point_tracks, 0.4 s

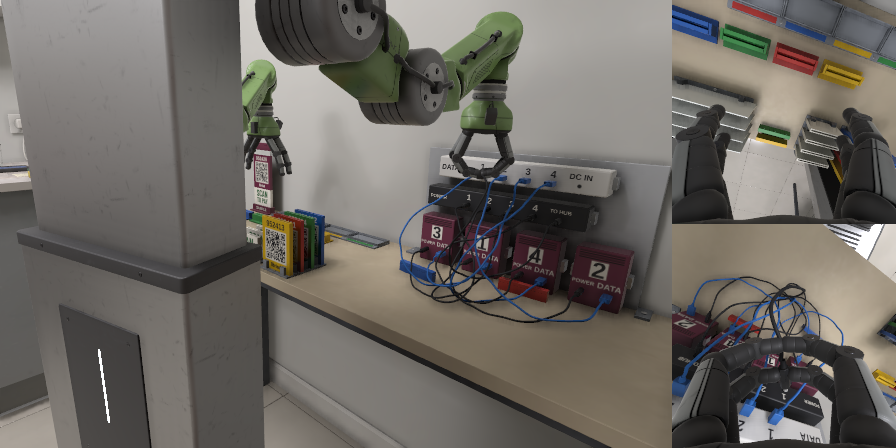R 280 -88 805, -3 96 28, -97 -9 20, 0, tips 18 -5 129, 18 4 129, -18 10 129, -18 -11 129. L -211 -164 1202, -2 96 28, 89 15 -44, 126, tips 18 74 147, 18 -74 147, -18 -74 147, -18 74 147. Base. Camera 367, 2 -97 -26
0: (485.3, 115.5, 0.771)
1: (482.3, 178.7, 0.803)
2: (471.7, 178.0, 0.807)
3: (0.018, -0.005, 0.129)
4: (0.018, 0.004, 0.129)
5: (-0.018, 0.010, 0.129)
6: (-0.018, -0.011, 0.129)
10: (262.3, 125.6, 1.168)
11: (284.0, 169.7, 1.170)
12: (243.8, 165.2, 1.234)
13: (0.018, 0.074, 0.147)
14: (0.018, -0.074, 0.147)
15: (-0.018, -0.074, 0.147)
16: (-0.018, 0.074, 0.147)
base: (0.000, 0.000, 0.000)

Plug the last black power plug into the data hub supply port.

0: (548.7, 112.8, 0.708)
1: (543.9, 181.9, 0.736)
2: (531.8, 180.6, 0.747)
3: (0.018, 0.012, 0.114)
4: (0.018, -0.024, 0.105)
5: (-0.018, -0.018, 0.106)
6: (-0.018, 0.018, 0.106)
10: (262.2, 125.5, 1.168)
11: (284.0, 169.6, 1.170)
12: (243.8, 165.1, 1.234)
